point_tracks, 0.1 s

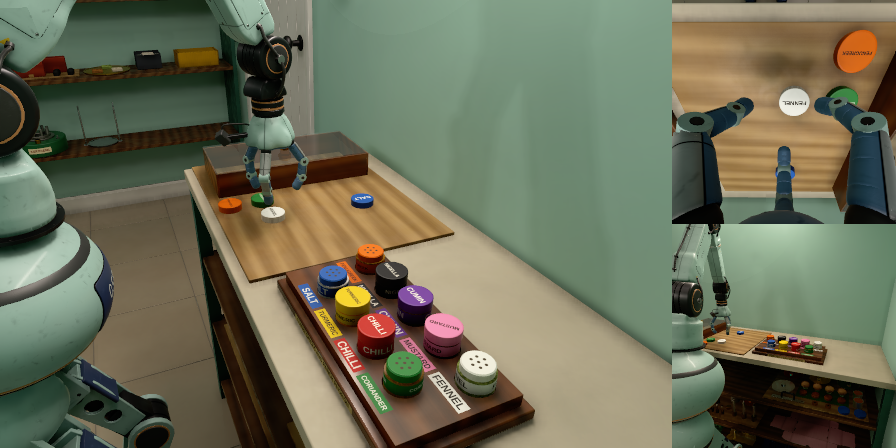R -124 -73 1000, 1 88 47, 11 -47 88, 78, tips 0 -47 147, 41 23 147, -40 24 146. Base. Camera 494, 0 -88 -47
0: (268.5, 127.7, 0.943)
1: (267.2, 196.6, 0.957)
2: (277.8, 176.6, 1.043)
3: (0.000, -0.047, 0.147)
4: (0.041, 0.023, 0.147)
5: (-0.040, 0.024, 0.146)
base: (0.000, 0.000, 0.000)

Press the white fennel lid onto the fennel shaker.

0: (267.1, 137.4, 0.965)
1: (265.7, 204.7, 0.979)
2: (276.2, 184.1, 1.065)
5: (-0.041, 0.024, 0.146)
